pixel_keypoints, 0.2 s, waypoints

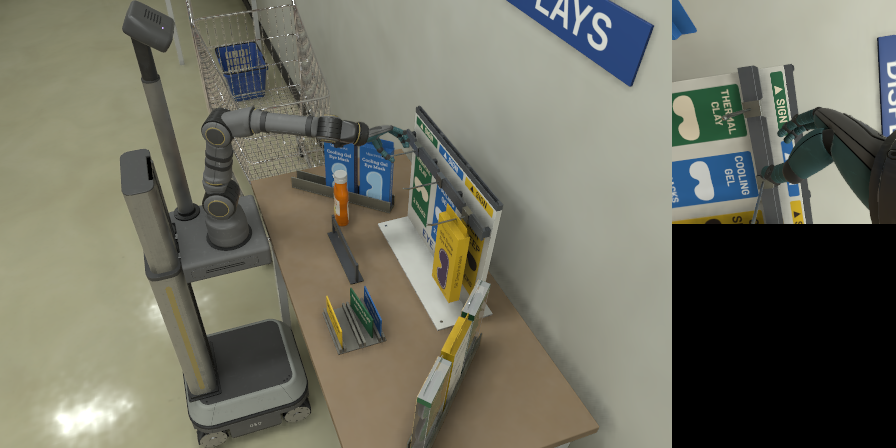R 175 -203 1601, 67 68 31, 67 -73 16, 45, tips 13 11 105, 20 69 106, 6 68 105. Base. Camera 1344, -3 -73 -68

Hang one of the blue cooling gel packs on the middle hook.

R530324522544387524560363531t500500500i500500500m500500500 B500500500
